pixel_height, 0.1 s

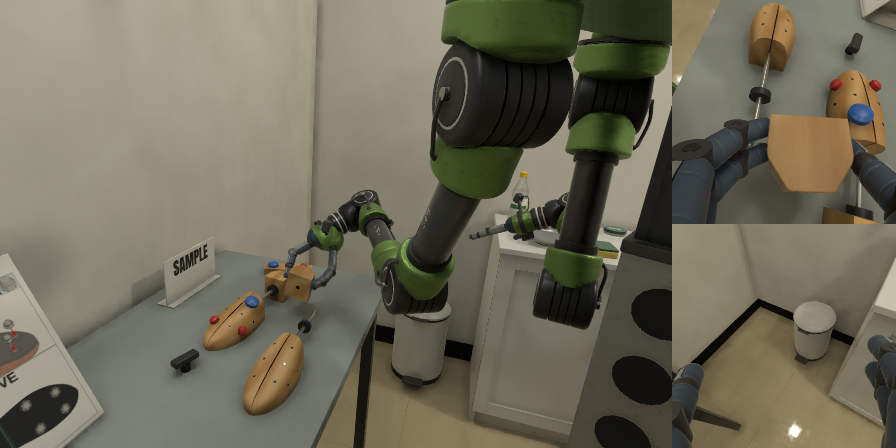R 489 393 1154, -26 57 78, 95 0 32, 126, tips 0 -75 146, 12 74 147, -12 74 147. L -42 438 895, -31 70 -65, -95 -18 26, 51, tips 0 52 145, 12 -17 147, -12 -17 147. Base. Camera 543, 2 32 95, 100 -5 0

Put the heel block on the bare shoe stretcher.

R495234150500500500500t500500500i500500500m500500500 L325291067491505485485t500462494i500528487m500528487 B500500500
